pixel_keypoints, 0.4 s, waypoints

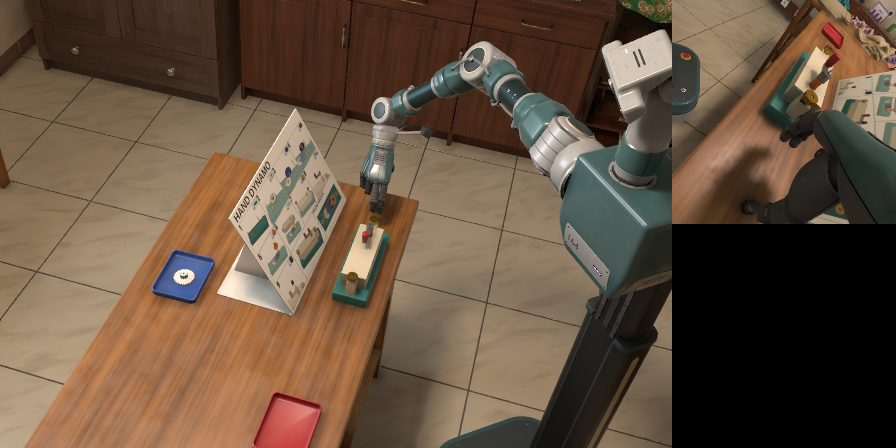R 115 -70 2107, -5 70 71, -23 68 -69, 76, tips 15 2 125, 23 92 125, 6 93 125, -10 40 66, -21 39 60. Base. Camera 1481, 6 -71 -70

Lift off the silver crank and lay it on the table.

R546409482549452476535473489t500516500i500482500m500480500r500500500l500500501 B500500500
